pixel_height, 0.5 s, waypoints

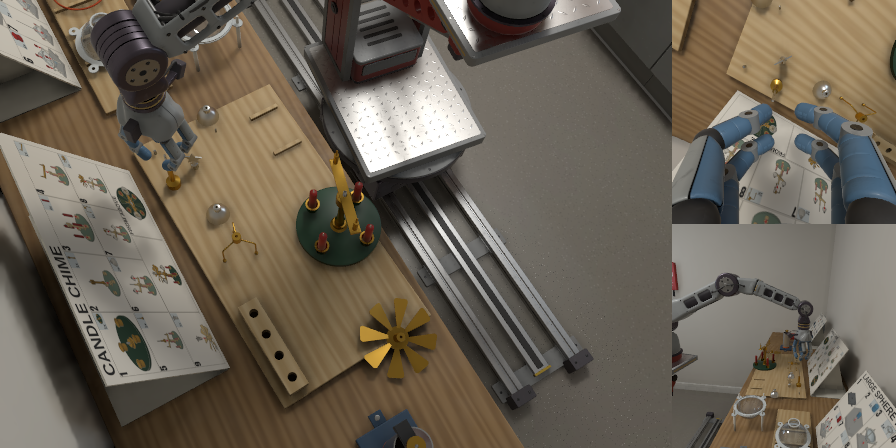R -212 965 536, 0 100 -1, 90 0 -43, 22, tips 19 -19 146, 18 19 147, -18 19 146, -18 -19 147. Base. Camera 1143, 7 92 39, 100 -7 0

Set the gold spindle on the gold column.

R160162132502464499501t500500500i500500500m500500500r500500500 B500500500
